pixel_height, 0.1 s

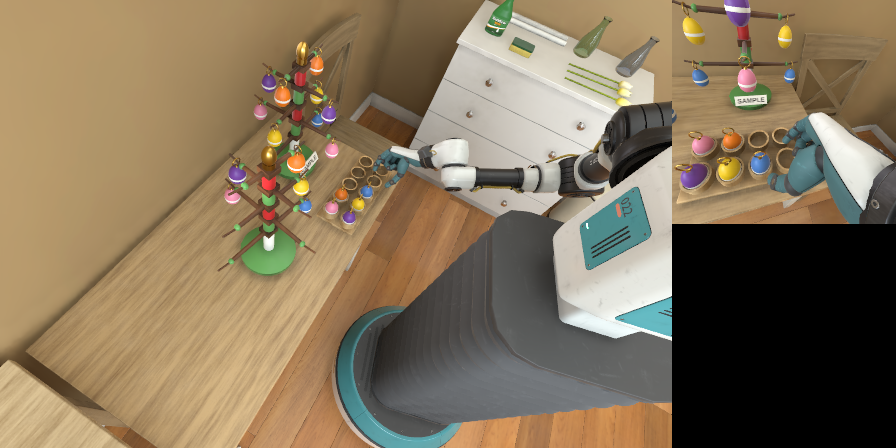R 274 806 685, -43 87 -25, -50 0 87, 34, tips 15 13 125, 15 80 126, 6 43 74, -10 40 66, -22 39 60. Base. Camera 904, 14 84 52, 99 -16 0

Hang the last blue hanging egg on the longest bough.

R380176094500500500501t500500500i500500500m500500500r500500500l500500500 B500500500
